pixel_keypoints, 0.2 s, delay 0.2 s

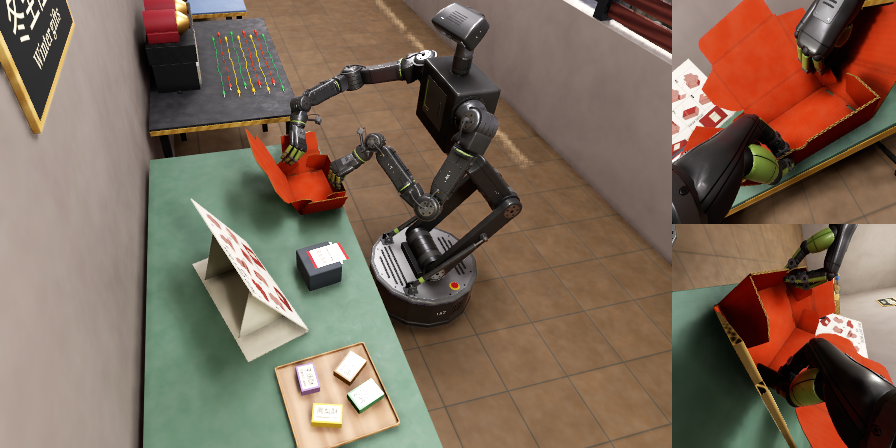R -182 -245 1909, -54 75 39, 46 65 -60, 0, tips 16 40 124, 21 52 126, 4 51 123, -12 49 122, -28 49 110. L 2 -159 1842, -17 68 72, 95 -8 30, 0, tips 16 -38 124, 21 -50 125, 5 -50 124, -13 -50 122, -28 -48 109. Base. Camera 1198, 3 -73 -68

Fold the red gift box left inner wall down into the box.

R480378517456406507458412508t505536481i498477489m500494497r501494497l500500500 L492402494498436497493438499t505465481i498518491m500509496r501506497l501501500 B500500500
